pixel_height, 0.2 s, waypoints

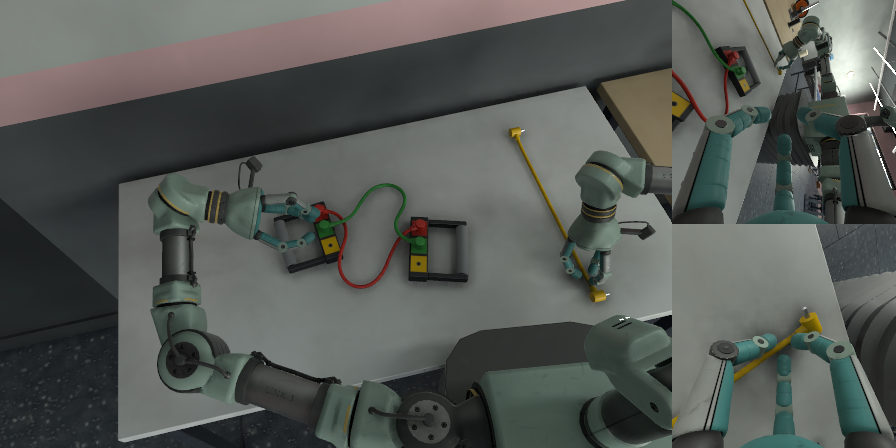R 460 1024 452, 9 90 -42, -73 -23 -64, 20, tips 0 -18 146, 16 9 146, -16 9 146. L -104 814 476, 95 30 -5, 30 -94 16, 35, tips 0 26 147, 22 -13 146, -22 -12 146. Base. Camera 1044, -6 86 50, 100 7 0

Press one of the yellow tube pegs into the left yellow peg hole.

R586274014500499500494t500503501i497499501m502499500 L308221230t500500500i500500500m500500500 B500500500
